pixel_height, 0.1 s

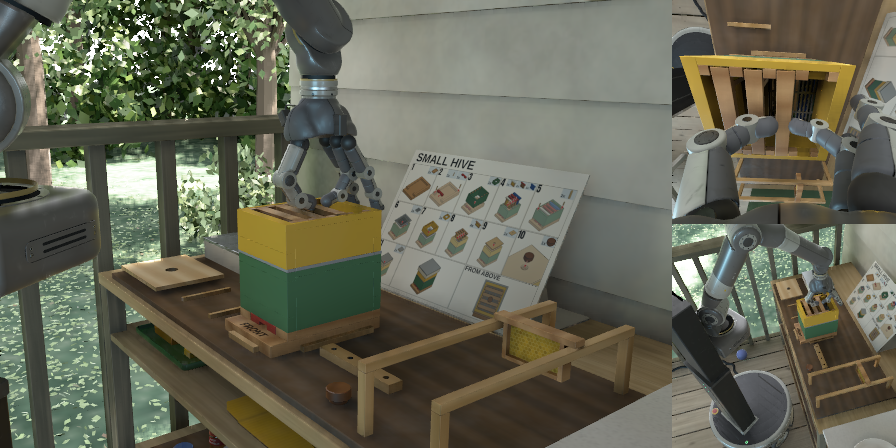R -27 227 1107, 0 100 0, 80 0 60, 12, tips 0 -19 158, 30 95 176, 0 16 161, -30 99 175. Base. Camera 445, 0 23 97, 100 0 0

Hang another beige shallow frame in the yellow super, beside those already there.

R318205218500500500505t500496500i500500500m500503500r500500500 B500500500
